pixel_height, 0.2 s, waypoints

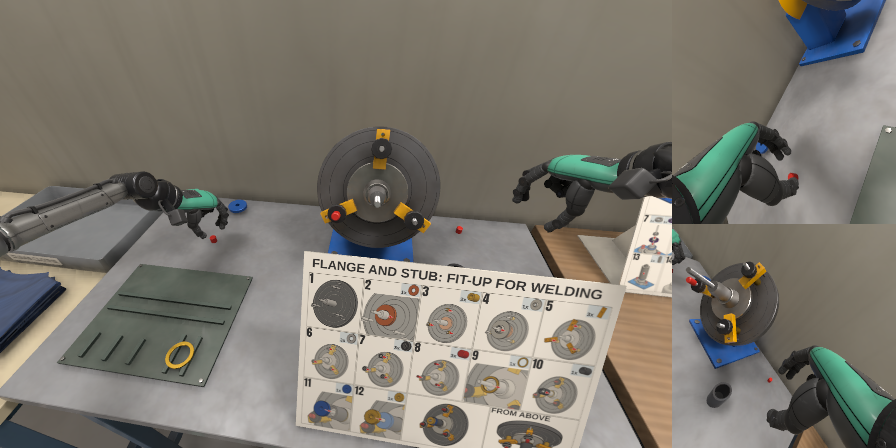R 347 317 392, -7 98 20, -33 -21 92, 53, tips 14 13 125, 24 80 126, 6 81 126, -10 40 66, -21 39 60. L -317 494 540, -9 99 11, -63 3 -77, 33, tips 15 -23 125, 24 -71 125, 7 -71 125, -10 -40 66, -22 -40 60. Base. Head 9 40. Camera 564, 0 66 75, 100 0 0

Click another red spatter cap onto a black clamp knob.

R536209248500500500501t500500500i500500500m500500500r500500500l500500500 L206227056493487494499t500501500i500500500m500500500r500500499l500500500 B500500500
